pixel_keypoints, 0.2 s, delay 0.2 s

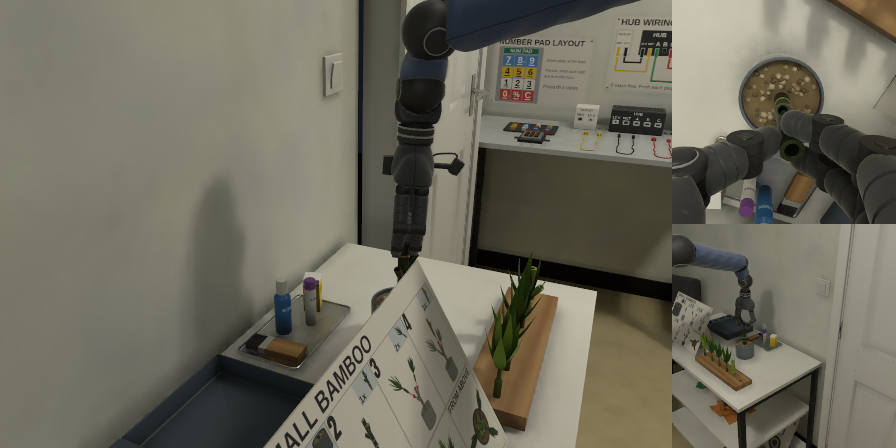R 121 34 990, -5 95 32, -6 31 -95, 2, tips 0 -13 176, 15 7 176, -15 16 178. Base. Camera 613, -1 -92 -39

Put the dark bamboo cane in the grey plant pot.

R574427500567521506568531493t500492500i500511500m500509500 B500500500
